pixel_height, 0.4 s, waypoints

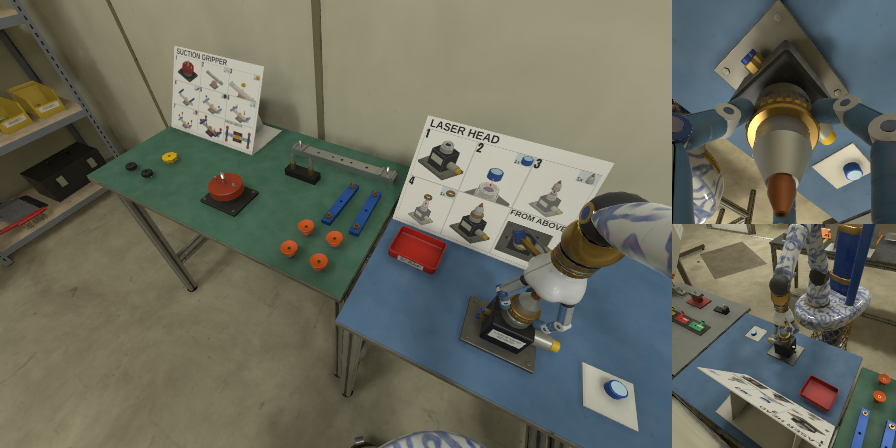R 367 542 263, 0 100 0, 99 0 -17, 51, tips 0 -34 146, 28 16 145, -29 18 146. Base. Camera 668, 0 75 66, 100 0 0

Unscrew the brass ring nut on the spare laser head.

R524306127500395500485t500526490i470482484m530480484 B500500500
